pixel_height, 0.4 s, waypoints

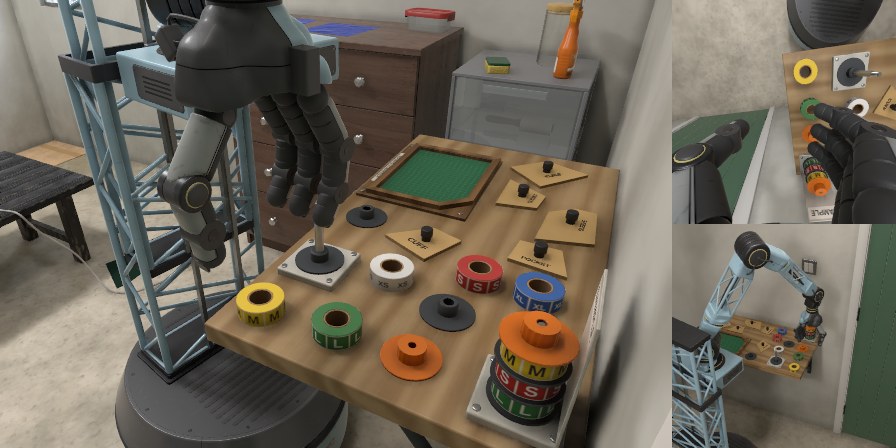R -66 216 381, -1 100 1, 63 0 78, 84, tips 0 -60 176, 30 47 178, 0 47 178, -30 47 178. Camera 400, 0 51 86, 100 0 0

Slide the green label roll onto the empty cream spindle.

R313242135500496499487t500507500i500496500m500496500r500496500
